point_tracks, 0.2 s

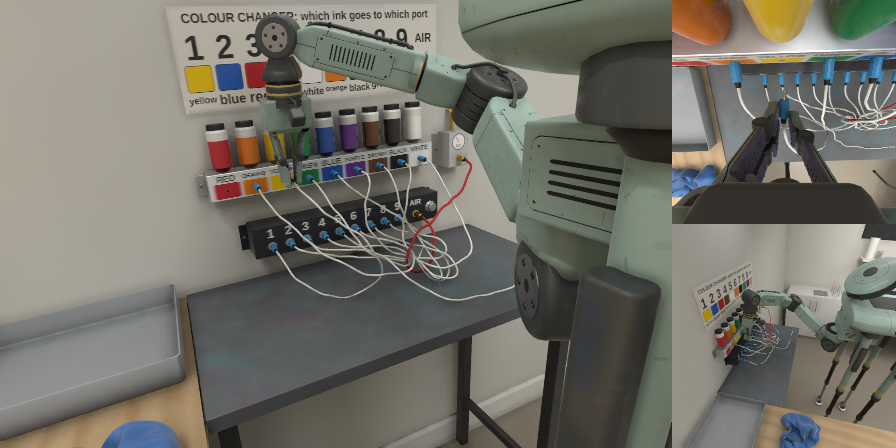R -88 -96 775, 3 89 46, 93 -20 32, 12. Base. Camera 416, -8 -94 -33
0: (284.9, 112.0, 0.719)
1: (282.6, 175.4, 0.770)
2: (298.1, 172.9, 0.780)
base: (0.000, 0.000, 0.000)

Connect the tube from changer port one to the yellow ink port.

0: (284.1, 118.2, 0.740)
1: (283.9, 179.2, 0.791)
2: (293.4, 177.6, 0.798)
